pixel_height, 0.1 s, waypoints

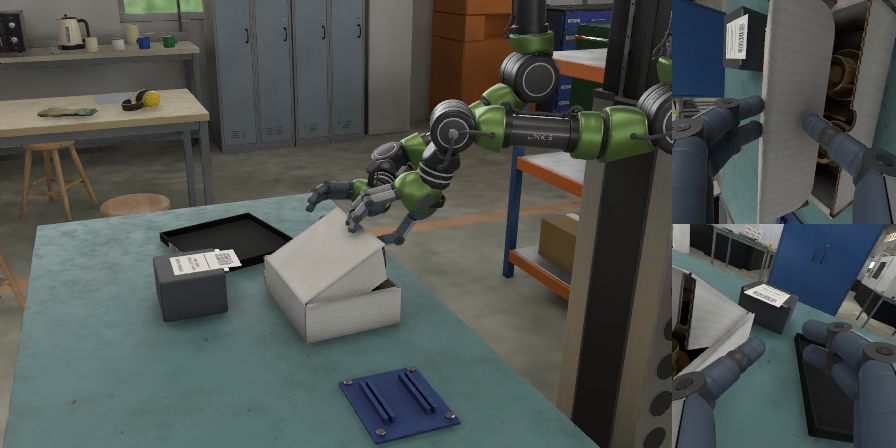R -36 451 1254, -84 6 -53, -51 -42 76, 30, tips 0 -24 146, 12 23 147, -12 23 147. L 42 434 1097, -82 57 -6, 54 81 23, 30, tips 0 23 145, 12 -24 147, -12 -24 147. Base. Camera 562, 0 36 93, 100 1 0

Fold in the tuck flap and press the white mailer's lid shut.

R274207133567468512501t500501500i500500500m500501500 L369246098501500497499t500500500i500501500m500502500 B501501500
